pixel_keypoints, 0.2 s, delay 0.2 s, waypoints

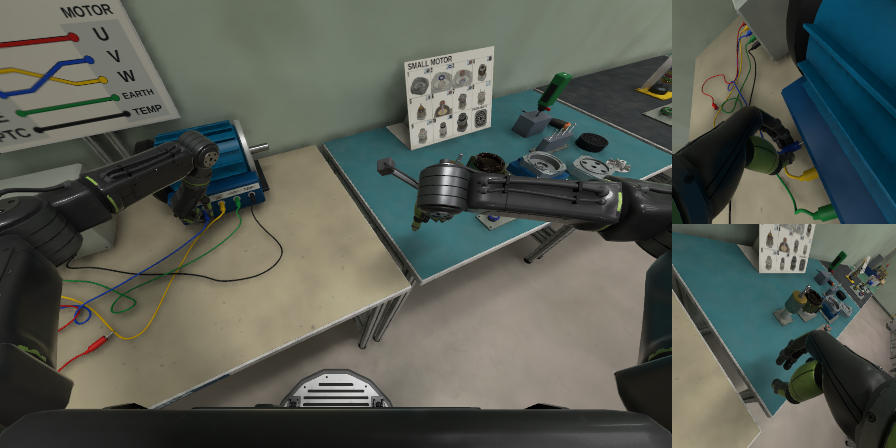R 195 -7 566, -6 58 81, 62 -61 49, 21, tips 15 28 124, 24 64 125, 6 65 125, -10 40 66, -21 39 60. L -369 -24 686, 14 50 86, 87 -47 14, 8, tips 15 -34 125, 24 -57 125, 7 -58 125, -10 -43 56, -22 -42 51. Base. Head 0 52. Camera 584, 0 -62 -79

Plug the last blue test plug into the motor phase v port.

R603439500578502501586486500t500500500i500500500m499500500r500500500l500501500 L339446502372483502365487504t502482494i498508497m499509496r500501500l500500500 B500500500
